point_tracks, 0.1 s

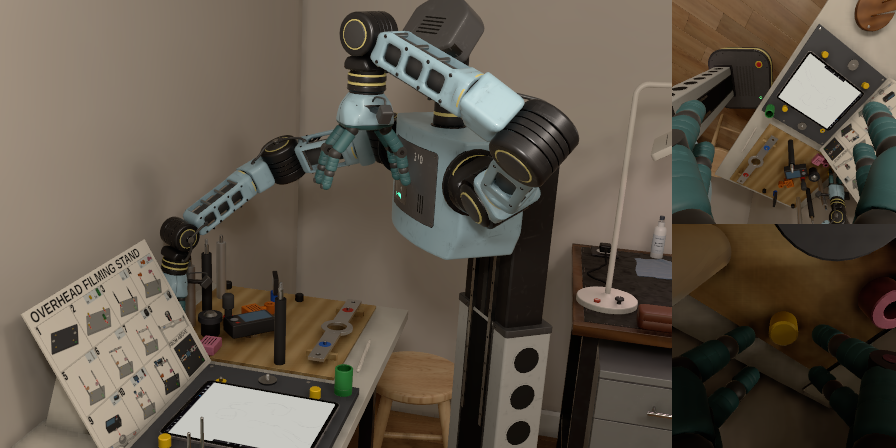R -389 233 1866, -20 96 22, 42 28 -86, 41, tips 18 -29 131, 19 29 131, -19 28 131, -19 -28 131. L 42 -75 1296, -3 95 30, -95 6 -30, 112, tips 19 66 131, 19 -66 131, -19 -66 131, -19 66 131. Base. Camera 820, 4 -96 -29
0: (171.9, 276.0, 1.840)
1: (160.6, 320.5, 1.893)
2: (167.1, 331.0, 1.840)
3: (0.018, -0.029, 0.131)
4: (0.019, 0.029, 0.131)
5: (-0.019, 0.028, 0.131)
6: (-0.019, -0.028, 0.131)
10: (365.0, 99.6, 1.261)
11: (321.8, 177.4, 1.276)
12: (400.3, 173.7, 1.316)
13: (0.019, 0.066, 0.131)
14: (0.019, -0.066, 0.131)
15: (-0.019, -0.066, 0.131)
16: (-0.019, 0.066, 0.131)
base: (0.000, 0.000, 0.000)

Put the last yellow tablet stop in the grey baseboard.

0: (172.1, 276.9, 1.841)
1: (160.8, 321.4, 1.893)
2: (167.2, 331.9, 1.841)
